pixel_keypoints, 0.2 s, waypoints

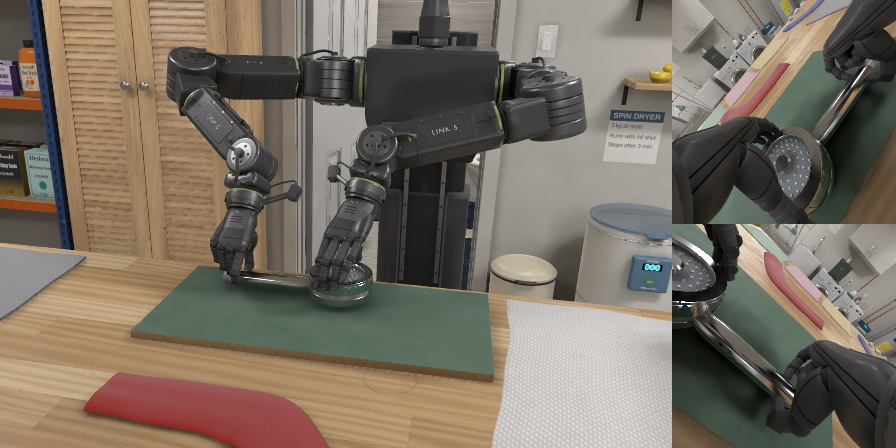R -153 93 1011, -2 94 33, -21 32 -92, 12, tips 14 22 91, 15 54 92, 6 38 53, -9 36 47, -18 35 43. L 7 76 972, -1 94 35, 50 -30 82, 81, tips 12 21 98, 18 -100 98, 4 -101 98, -11 -100 96, -23 -96 79. Camera 446, 2 -94 -33

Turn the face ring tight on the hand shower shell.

R404481500408580495404588506t501516492i503482489m500500500r500500500l500500500 L504462501509553504494591493t501493504i500502501m500500500r500508505l500507505
